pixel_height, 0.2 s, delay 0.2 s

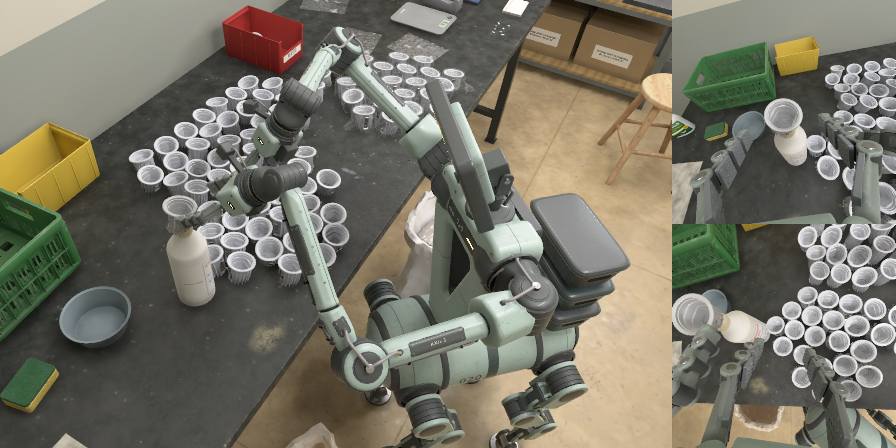R -144 858 926, -42 90 7, 69 27 67, 60. L -236 828 818, -73 60 33, 41 0 91, 96. Camera 1140, 3 73 68, 100 -4 0

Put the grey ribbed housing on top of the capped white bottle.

R251178282 L227210325500500499500
